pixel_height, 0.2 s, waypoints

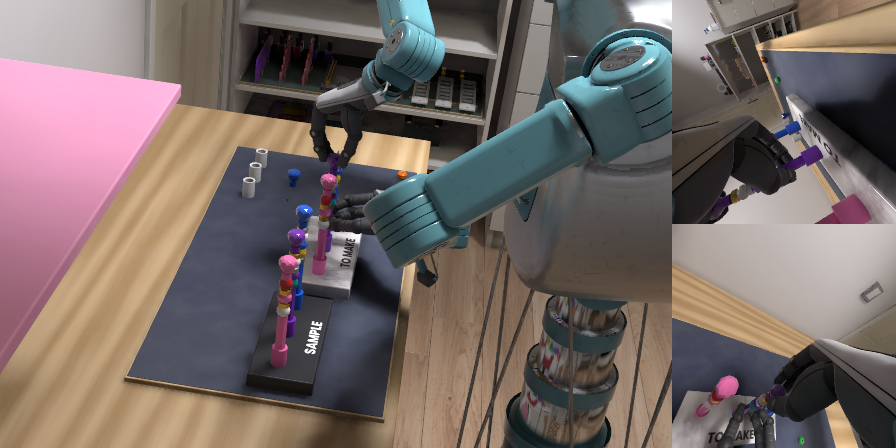R 73 741 1532, 0 100 -1, -80 1 61, 16, tips 15 30 124, 21 61 126, 4 61 126. L 80 858 1533, -92 37 11, -12 1 -99, 5, tips 12 -37 123, 18 -57 125, 4 -57 126. Base. Camera 939, 5 49 87, 99 -10 0

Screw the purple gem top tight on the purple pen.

R332154198501525500485t501506498i500497499m500498499 L329224077499500499495t504468484i502522490m501513493 B500500500
